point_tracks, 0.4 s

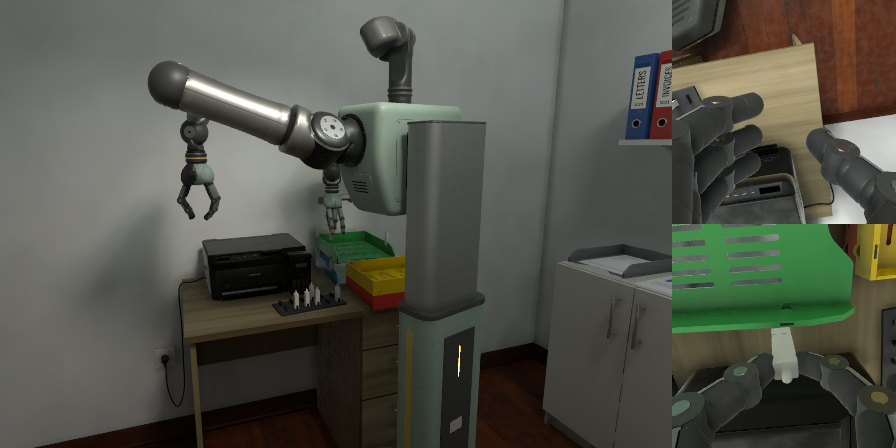R -17 15 1764, 0 98 20, 32 19 -93, 9, tips 0 -13 143, 23 78 145, 0 13 146, -23 79 145. L -399 -31 1250, 1 98 19, -100 3 -9, 29, tips 0 25 145, 23 -22 147, 0 -22 147, -23 -23 147. Base. Camera 582, -1 -98 -19
0: (330.8, 197.8, 1.740)
1: (329.8, 225.9, 1.777)
2: (331.9, 227.2, 1.750)
3: (0.000, -0.013, 0.143)
4: (0.023, 0.078, 0.145)
5: (0.000, 0.013, 0.146)
6: (-0.023, 0.079, 0.145)
10: (196.3, 171.3, 1.228)
11: (190.6, 212.6, 1.248)
12: (207.7, 212.2, 1.252)
13: (0.000, 0.025, 0.145)
14: (0.023, -0.022, 0.147)
15: (0.000, -0.022, 0.147)
16: (-0.023, -0.023, 0.147)
base: (0.000, 0.000, 0.000)

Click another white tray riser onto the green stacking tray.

0: (329.8, 201.1, 1.747)
1: (329.6, 229.5, 1.775)
2: (331.1, 230.3, 1.756)
3: (0.000, 0.017, 0.124)
5: (0.000, -0.033, 0.110)
6: (-0.023, 0.078, 0.145)
10: (196.3, 171.4, 1.228)
11: (190.6, 212.7, 1.248)
12: (207.7, 212.2, 1.252)
13: (0.000, 0.024, 0.145)
16: (-0.023, -0.024, 0.147)
